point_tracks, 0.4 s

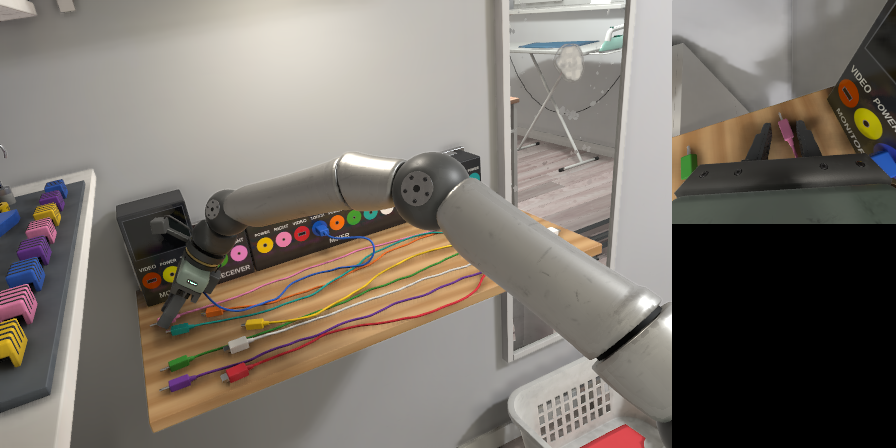R -300 160 902, -54 80 25, -15 -38 91, 35. Base. Camera 482, -15 -90 -40
0: (198.4, 259.9, 0.872)
1: (164.0, 321.4, 0.877)
2: (168.8, 304.6, 0.927)
base: (0.000, 0.000, 0.000)

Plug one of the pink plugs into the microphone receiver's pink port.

0: (198.5, 260.2, 0.873)
1: (165.7, 316.2, 0.893)
2: (167.3, 310.1, 0.911)
